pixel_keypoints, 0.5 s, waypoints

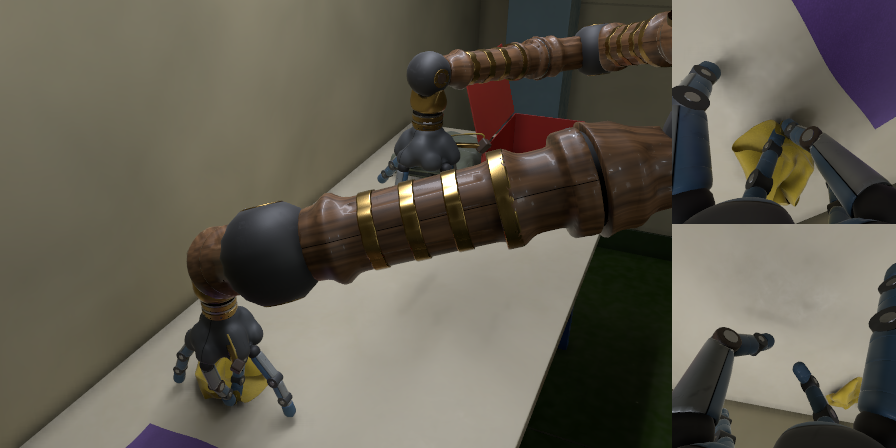R 183 -31 1397, 4 88 47, -83 29 -47, 45, tips 0 -32 179, 146 0 158, 0 32 178, -146 0 157. L -188 304 1231, 4 88 48, -41 45 -79, 0, tips 0 9 183, 116 0 177, 1 -9 183, -116 0 177. Base. Camera 870, -4 -88 -47

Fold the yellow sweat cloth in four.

R589396500t500500500i500500500m500500500r500500500 L389647484394734485400723485t500471482i500500500m499539474r500500500 B500500500
